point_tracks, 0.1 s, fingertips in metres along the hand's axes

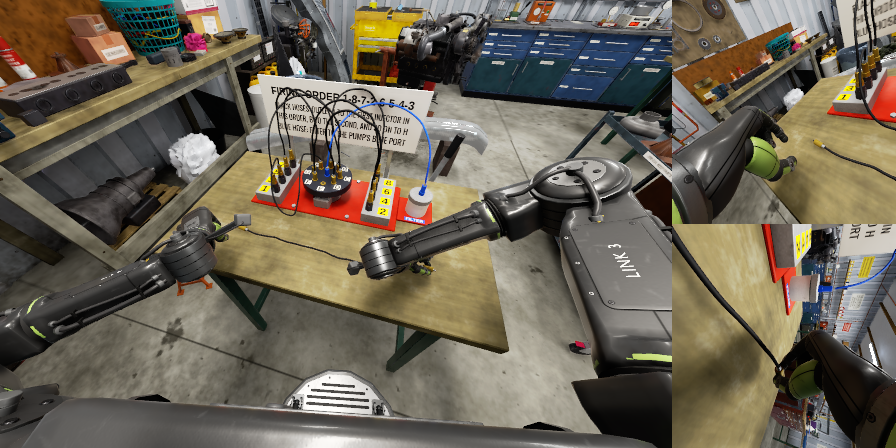R 238 113 584, 70 60 40, 27 -73 63, 1, tips 16 35 124, 16 58 125, 6 45 63, -10 42 56, -22 42 51. L -302 15 586, -4 26 97, 59 79 -18, 14, tips 15 -26 124, 15 -67 125, 7 -44 74, -10 -40 66, -21 -40 59. Base. Head 3 49. Camera 570, 0 -65 -76
0: (399.3, 240.3, 0.537)
1: (426.0, 269.8, 0.578)
2: (426.1, 262.9, 0.591)
3 thumb: (0.016, 0.035, 0.124)
4 index: (0.016, 0.058, 0.125)
5 middle: (0.006, 0.045, 0.063)
6 ring: (-0.010, 0.042, 0.056)
7 little: (-0.022, 0.042, 0.051)
10: (193.6, 215.8, 0.471)
11: (223.0, 234.1, 0.583)
12: (216.6, 223.8, 0.590)
13 thumb: (0.015, -0.026, 0.124)
14 index: (0.015, -0.067, 0.125)
15 middle: (0.007, -0.044, 0.074)
16 ring: (-0.010, -0.040, 0.066)
17 little: (-0.021, -0.040, 0.059)
base: (0.000, 0.000, 0.000)
head: (0.056, 0.861)

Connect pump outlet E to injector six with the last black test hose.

0: (398.9, 240.4, 0.537)
1: (425.5, 269.8, 0.579)
2: (425.7, 263.2, 0.591)
3 thumb: (0.020, 0.063, 0.111)
4 index: (0.022, 0.031, 0.112)
6 ring: (-0.011, 0.043, 0.056)
7 little: (-0.021, 0.041, 0.051)
10: (199.2, 210.5, 0.479)
11: (222.1, 231.8, 0.590)
12: (217.4, 220.8, 0.597)
15 middle: (0.006, -0.043, 0.074)
head: (0.053, 0.861)
